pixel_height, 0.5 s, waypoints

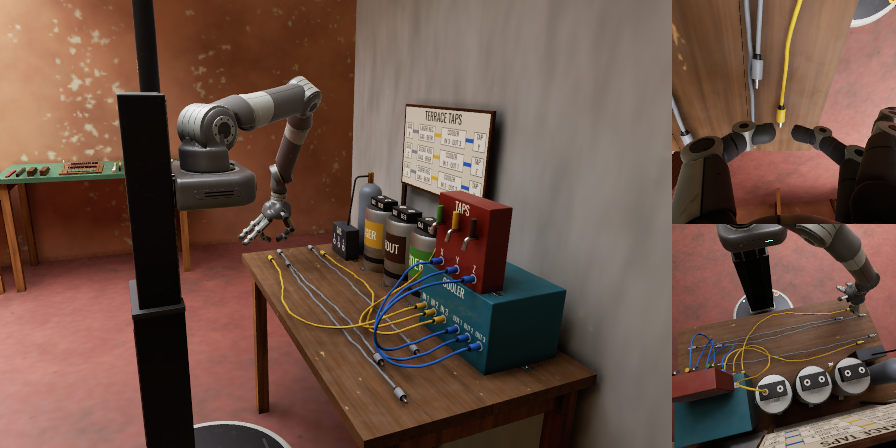R -239 601 1822, -13 99 7, -90 -9 -43, 18, tips 0 -22 157, 30 122 159, 0 19 160, -30 123 158. Base. Camera 696, 0 28 96, 100 -2 0

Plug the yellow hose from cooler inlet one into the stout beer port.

R271260005505503500501t500500500i500503497m500500500r500502499 B500500500
